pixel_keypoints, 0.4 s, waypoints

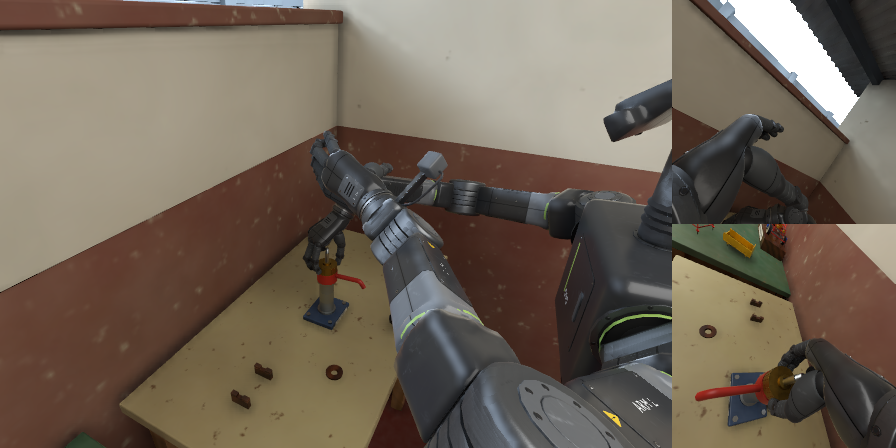R -24 105 964, -1 87 49, -85 24 -46, 46, tips 15 14 124, 24 75 125, 6 75 125, -10 40 65, -21 39 59. L 35 -120 641, 17 -46 87, 90 43 5, 96, tips 15 12 123, 21 -106 124, 4 -106 125, -13 -107 122, -28 -104 102. Base. Camera 724, 2 -87 -49

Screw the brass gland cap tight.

R490497500500559486481559514t503520497i499489498m499488497r500500496l501501496 L509431499550416499489372499 B500500500
